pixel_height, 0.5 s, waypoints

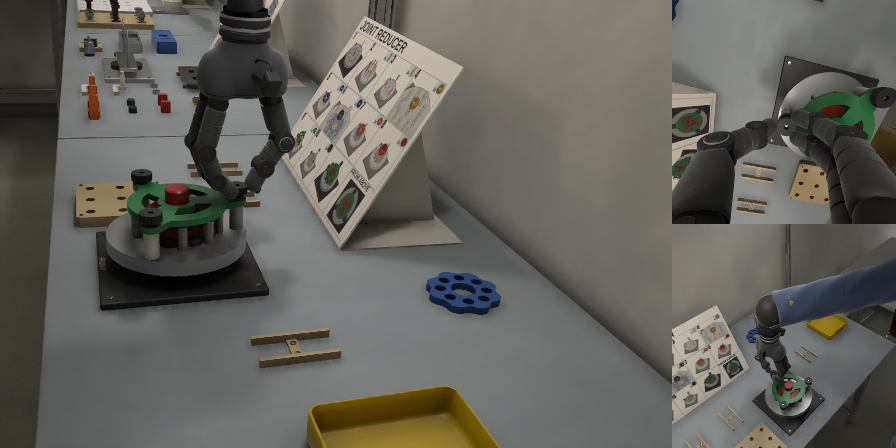R -97 331 858, -1 100 0, -89 -1 -46, 15, tips 0 -19 177, 15 18 179, -15 19 178. Base. Camera 450, 3 41 91, 100 -8 0

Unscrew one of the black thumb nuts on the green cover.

R237177119500390499486t500509496i500491497m500494498 B500500500
